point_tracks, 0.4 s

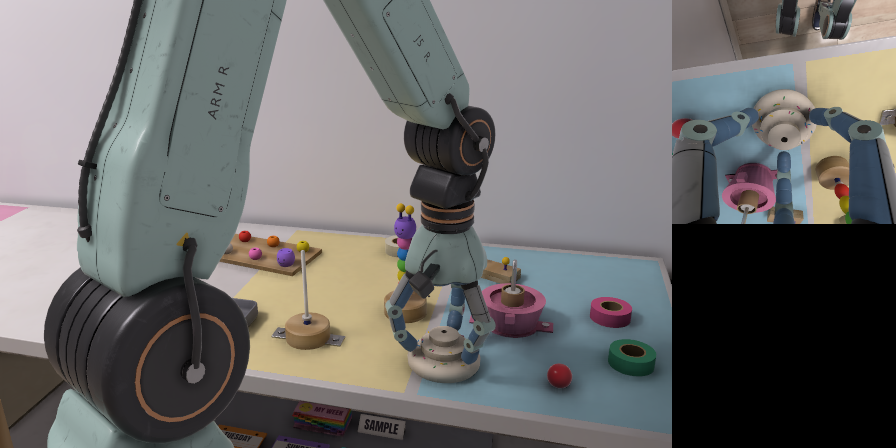R 132 138 816, 4 93 38, -57 -29 77, 66, tips 0 -41 146, 35 21 146, -35 20 146. Base. Camera 475, -4 -93 -37
0: (445.5, 246.6, 0.771)
1: (468.8, 351.7, 0.782)
2: (419.9, 322.1, 0.849)
3: (0.000, -0.041, 0.146)
4: (0.035, 0.021, 0.146)
5: (-0.035, 0.020, 0.146)
base: (0.000, 0.000, 0.000)

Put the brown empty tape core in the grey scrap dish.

0: (450.9, 198.5, 0.754)
1: (475.0, 306.9, 0.766)
2: (424.1, 279.9, 0.833)
4: (0.036, 0.021, 0.146)
5: (-0.036, 0.021, 0.146)
